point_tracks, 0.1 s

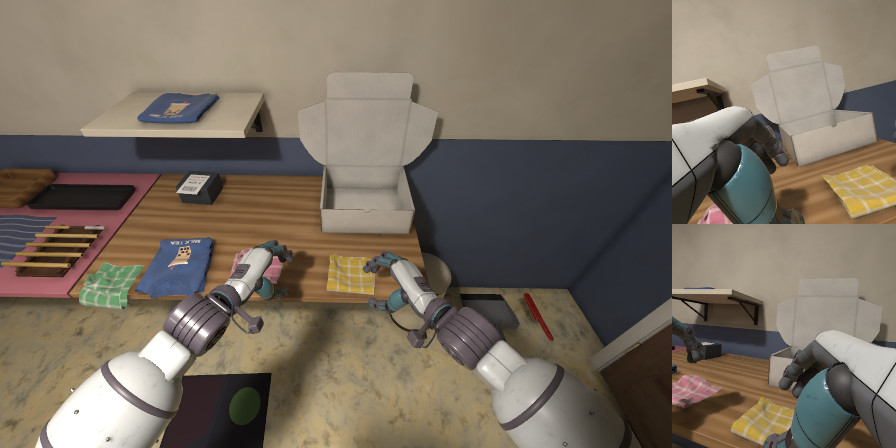R 91 150 744, -58 26 77, -3 -95 30, 60, tips 21 18 153, 30 98 154, 6 98 154. L -128 124 752, 42 27 86, -3 96 -29, 60, tips 21 -18 153, 30 -98 154, 6 -98 154. Base. Head 0 43. Camera 1504, 0 -73 -68
0: (409.5, 278.3, 0.651)
1: (373.0, 300.6, 0.732)
2: (370.9, 267.7, 0.756)
3: (0.021, 0.018, 0.153)
4: (0.030, 0.098, 0.154)
5: (0.006, 0.098, 0.154)
10: (251.7, 265.8, 0.648)
11: (282.3, 289.3, 0.741)
12: (284.8, 257.1, 0.763)
13: (0.021, -0.018, 0.153)
14: (0.030, -0.098, 0.154)
15: (0.006, -0.098, 0.154)
base: (0.000, 0.000, 0.000)
head: (-0.001, 0.752)

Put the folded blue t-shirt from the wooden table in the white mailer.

0: (409.3, 278.2, 0.651)
1: (372.8, 300.5, 0.732)
2: (370.8, 267.7, 0.756)
10: (251.4, 265.8, 0.648)
11: (282.2, 289.4, 0.741)
12: (284.6, 257.2, 0.763)
base: (0.000, 0.016, 0.000)
head: (-0.003, 0.752)
